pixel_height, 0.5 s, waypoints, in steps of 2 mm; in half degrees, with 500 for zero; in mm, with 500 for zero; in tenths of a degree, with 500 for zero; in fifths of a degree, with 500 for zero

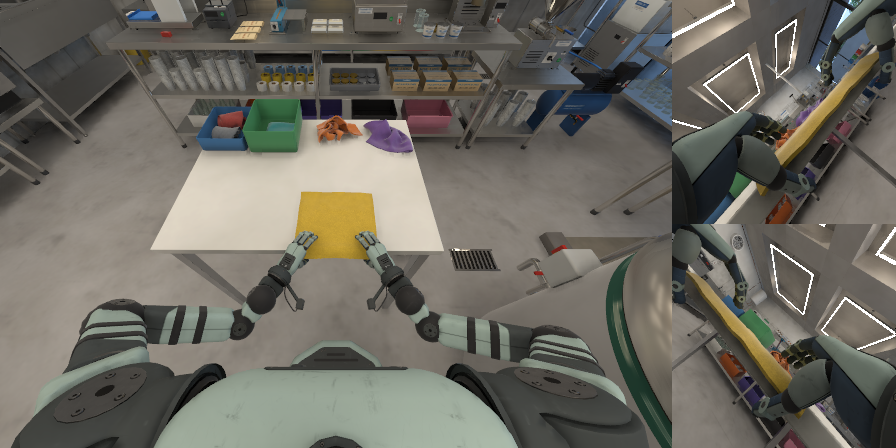R 82 615 321, -35 66 66, -30 -75 59, 70, tips 13 -2 105, 18 80 105, 3 81 105, -10 81 102. L -80 614 320, 36 67 65, -32 74 -59, 70, tips 13 2 104, 18 -81 105, 3 -81 105, -11 -81 102. Base. Head 0 56. Camera 1411, 0 83 56, 100 0 0

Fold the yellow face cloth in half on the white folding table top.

R363248401500500500482t500508500i500488500m500490500r500489500 L308248402500500500481t500488500i500508500m500510500r500510500 B500500500
